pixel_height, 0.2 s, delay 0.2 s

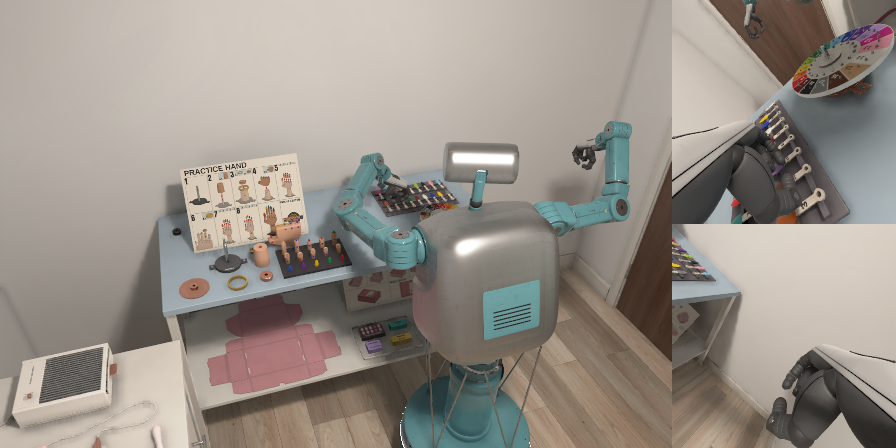R 910 1053 1823, 0 100 0, -29 0 96, 7, tips 18 31 106, 18 63 108, 6 44 74. L 218 1189 1805, 0 100 0, -94 0 -35, 7, tips 18 -31 106, 18 -63 108, 6 -44 74. Base. Camera 1221, -1 58 81, 100 2 0

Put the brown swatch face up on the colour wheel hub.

R580166167500500500501t500500500i499501499m500500500 L396203024500500500501t500500500i500500500m500500500 B500500500
